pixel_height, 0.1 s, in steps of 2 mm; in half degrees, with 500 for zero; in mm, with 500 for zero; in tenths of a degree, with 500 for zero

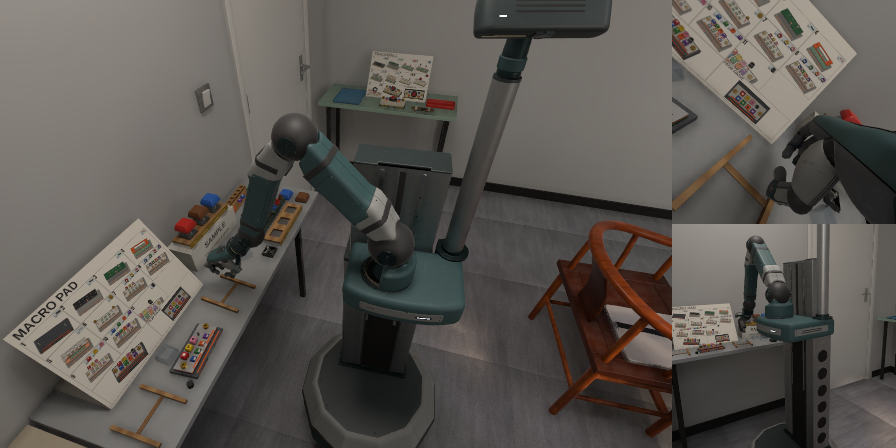R -360 863 740, -6 100 1, -96 -6 29, 7, tips 18 31 106, 18 63 108, 6 44 74. Base. Camera 1691, 0 65 76, 100 -1 0

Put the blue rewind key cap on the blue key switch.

R222274414500500500499t500500500i500500500m500500500 B440500501
